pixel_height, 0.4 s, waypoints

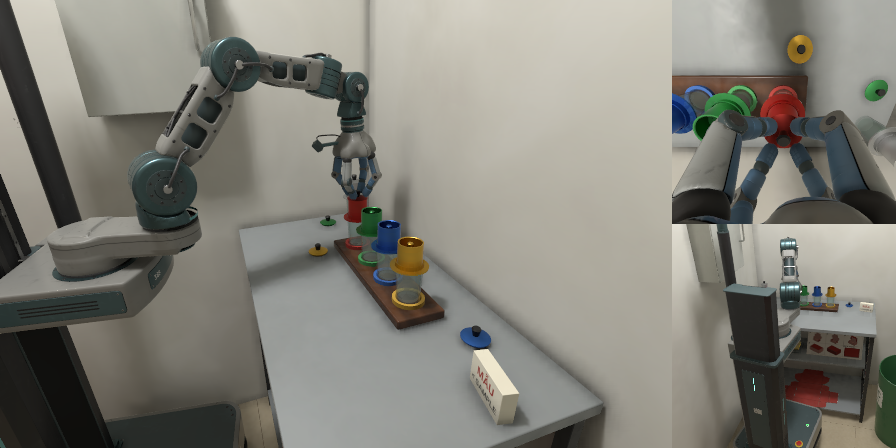R 47 298 938, 6 100 3, 44 -5 89, 30, tips 0 -25 157, 24 0 157, 0 24 158, -24 0 157. Camera 486, -1 39 92, 100 3 0

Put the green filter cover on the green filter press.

R349177210499500501501t500499500i501500500m500500500r500500500
